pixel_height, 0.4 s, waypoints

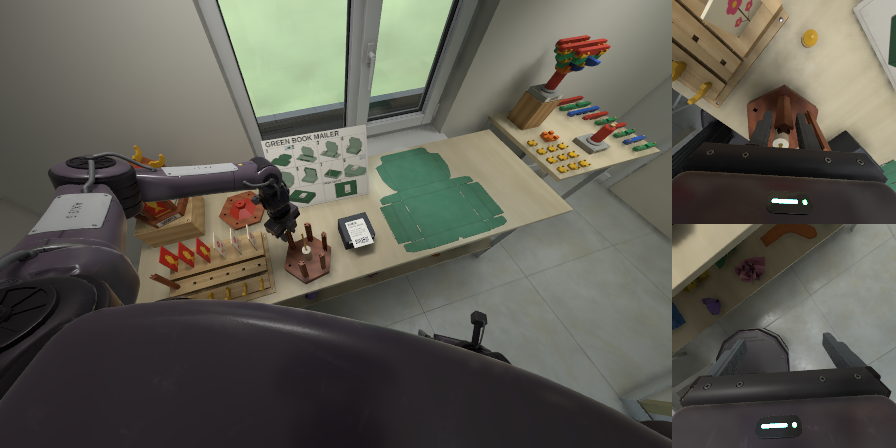R 293 683 47, 7 94 33, 97 0 -22, 110. L -169 693 379, 0 100 0, 55 0 83, 33. Base. Camera 822, 0 85 52, 100 0 0

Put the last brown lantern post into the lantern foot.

R443339139 L284228168500500500508 B500500500
